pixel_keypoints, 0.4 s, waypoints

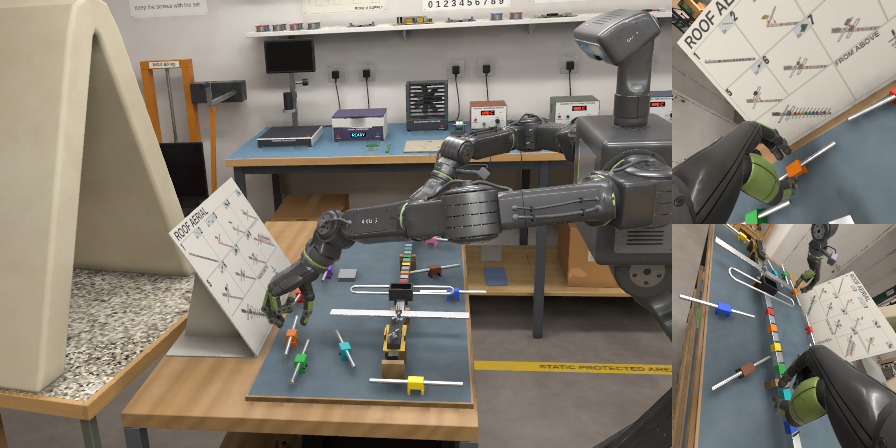R 225 28 1750, -4 91 41, -74 25 -63, 4, tips 16 32 122, 16 57 123, 6 43 73, -10 40 65, -21 39 59. L -89 192 1421, 5 95 32, 99 -2 -10, 32, tips 15 -23 124, 24 -70 125, 6 -70 125, -10 -41 66, -21 -39 59. Base. Camera 683, -5 -95 -31

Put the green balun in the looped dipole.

R600428590606490582594493585t499494502i498510502m500500500r500500501l500500501 L451558500t500500500r500500500l500500500 B500500500
